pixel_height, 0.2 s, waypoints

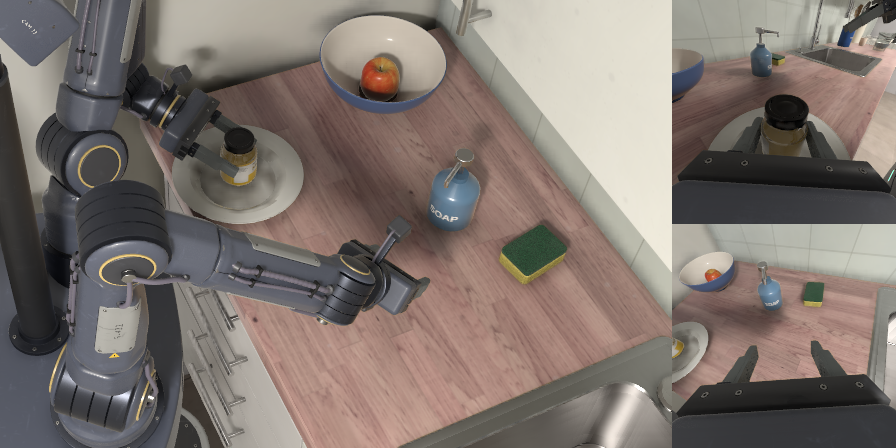R 196 1269 940, 42 64 64, 81 5 -58, 76. L -41 1376 1234, 87 33 -36, -38 0 -93, 59. Camera 1445, 7 78 62, 100 -9 0

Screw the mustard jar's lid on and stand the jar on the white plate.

R397268177500500501500 L239160057500501500490
